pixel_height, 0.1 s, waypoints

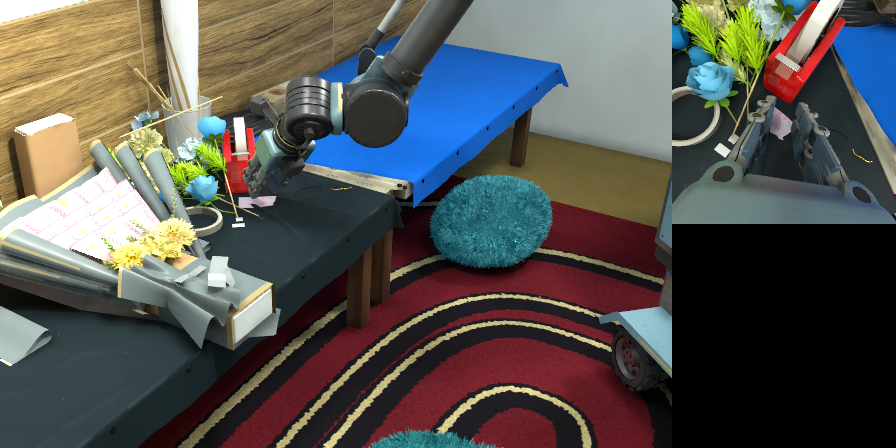R -125 630 1309, -35 76 55, 84 0 53, 31. Camera 677, 1 48 88, 100 -1 0

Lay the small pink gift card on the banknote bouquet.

R261180043501499500500
